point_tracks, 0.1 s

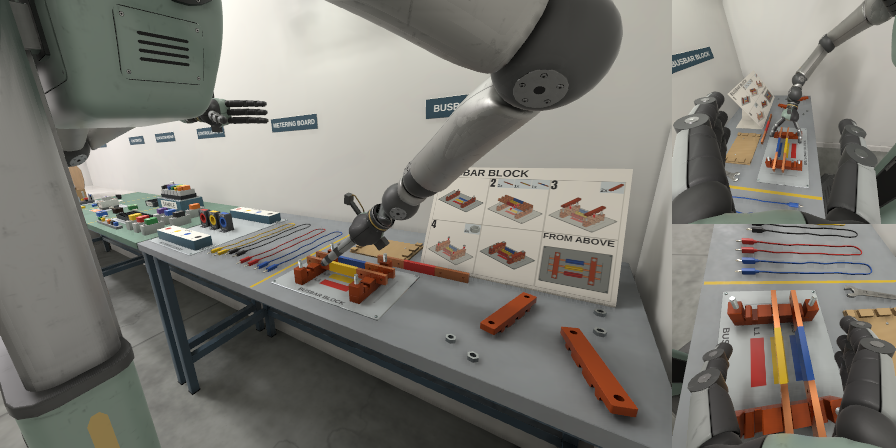R 23 61 789, -47 46 76, 64 -41 65, 124, tips 0 -72 145, 23 70 147, 0 70 147, -23 70 147. L -250 -293 816, 87 23 -44, -49 41 -77, 126, tips 0 76 145, 23 -74 147, 0 -74 147, -23 -74 147. Base. Camera 387, -7 -95 -29
0: (369.0, 225.7, 0.698)
1: (325.5, 260.0, 0.742)
2: (359.9, 234.4, 0.836)
3: (0.000, -0.072, 0.145)
4: (0.023, 0.070, 0.147)
5: (0.000, 0.070, 0.147)
6: (-0.023, 0.070, 0.147)
10: (211.9, 111.8, 0.869)
11: (221.5, 118.8, 0.760)
12: (260.9, 111.3, 0.872)
13: (0.000, 0.076, 0.145)
14: (0.023, -0.074, 0.147)
15: (0.000, -0.074, 0.147)
16: (-0.023, -0.074, 0.147)
base: (0.000, 0.000, 0.000)

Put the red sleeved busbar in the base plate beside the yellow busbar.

0: (372.6, 220.0, 0.698)
1: (332.7, 254.8, 0.747)
2: (362.0, 232.6, 0.829)
3: (0.000, -0.061, 0.144)
4: (0.023, 0.060, 0.146)
5: (0.000, 0.059, 0.146)
6: (-0.023, 0.059, 0.146)
10: (212.0, 111.8, 0.869)
11: (221.5, 118.8, 0.761)
12: (261.0, 111.4, 0.873)
